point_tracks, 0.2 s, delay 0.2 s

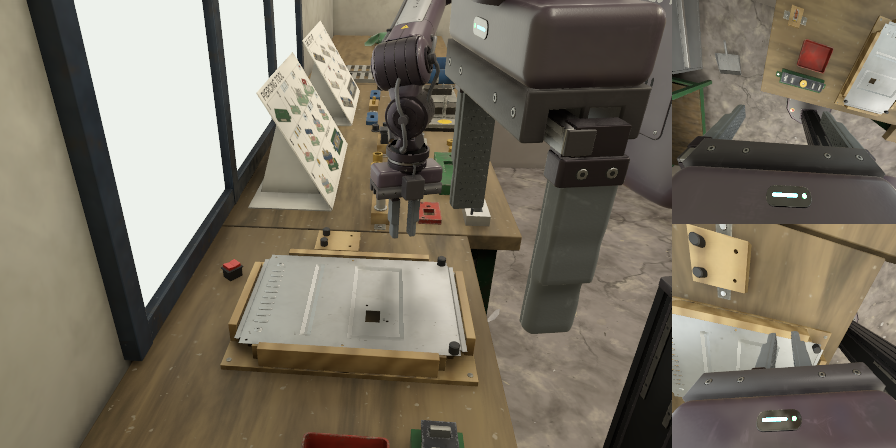R 117 9 919, 0 88 48, 98 -11 19, 20. L 89 7 281, 1 88 48, -7 -48 87, 110. Base. Camera 1391, -1 -88 -48
0: (405.7, 164.3, 0.861)
1: (390.6, 229.3, 0.915)
2: (412.4, 226.8, 0.922)
10: (539.4, -8.3, 0.223)
11: (464.9, 184.7, 0.338)
12: (552.9, 311.2, 0.225)
base: (0.000, 0.000, 0.000)

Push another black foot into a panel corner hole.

0: (354.8, 156.1, 0.896)
1: (340.1, 219.5, 0.949)
2: (367.7, 216.4, 0.959)
10: (537.9, -7.6, 0.224)
11: (463.9, 184.9, 0.339)
12: (551.3, 311.2, 0.225)
